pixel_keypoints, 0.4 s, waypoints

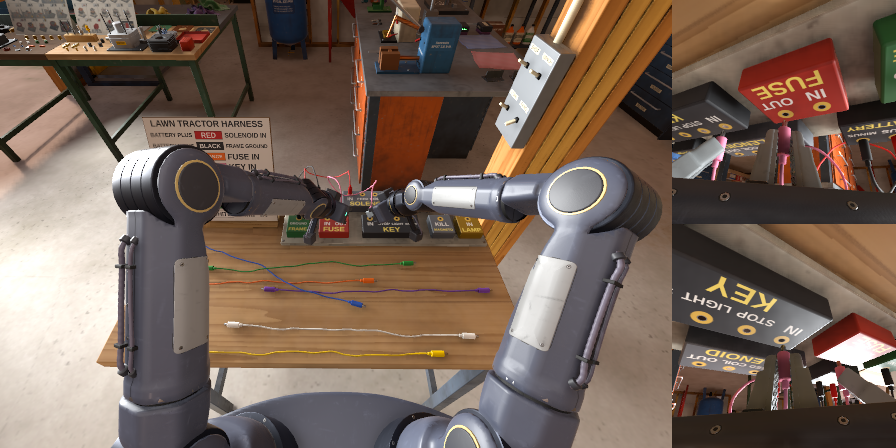R 107 -34 846, -39 12 91, -80 45 -40, 11. L 10 -35 844, 32 8 94, -86 -39 33, 11. Base. Head 0 49. Camera 692, 0 -66 -75

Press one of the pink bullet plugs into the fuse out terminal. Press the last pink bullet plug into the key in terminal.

R559476517538483512533489518 L487478517499484513505488517 B500500500 E499500
